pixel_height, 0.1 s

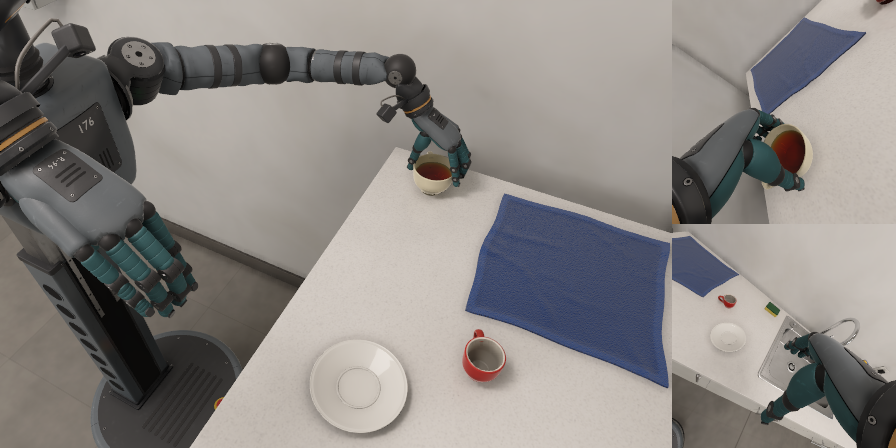R -192 388 307, 0 100 0, 89 0 -46, 96, tips 15 -12 123, 21 106 124, 4 106 125, -13 107 122, -28 104 102. L 207 700 799, -1 100 0, -89 0 46, 83, tips 15 2 126, 21 -100 126, 4 -93 125, -12 -92 121, -27 -90 109. Camera 752, 0 73 68, 100 -1 0

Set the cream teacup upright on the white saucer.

R135262364500500500500 L433166069500500500485t500483501i500509502m500507499r500500500l499497499
